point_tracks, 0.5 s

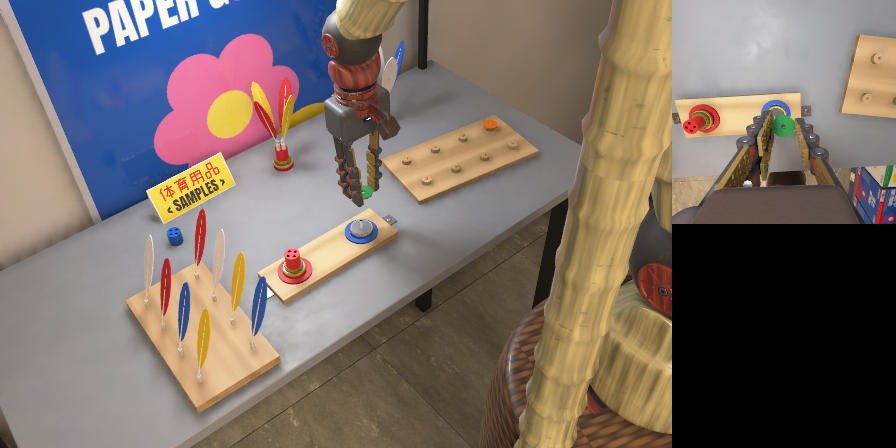R 44 -65 1159, 8 70 71, 81 -46 37, 29. Base. Camera 873, -7 -71 -70
0: (357.7, 125.8, 1.074)
1: (349.9, 190.5, 1.150)
2: (373.5, 177.4, 1.168)
base: (0.000, 0.000, 0.000)

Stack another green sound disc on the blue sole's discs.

0: (352.1, 134.5, 1.073)
1: (344.9, 198.5, 1.148)
2: (366.7, 186.5, 1.166)
